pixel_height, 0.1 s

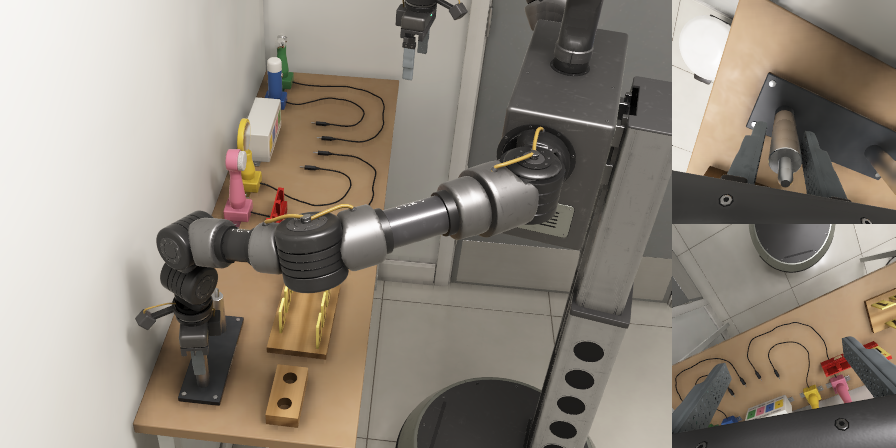R 181 824 1519, 0 100 0, -33 0 -95, 110. L -231 1156 986, 0 100 0, -8 0 100, 34. Base. Camera 1239, 1 64 77, 100 -2 0

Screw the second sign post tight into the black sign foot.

R414059415 L199358082500439500500 B500500500
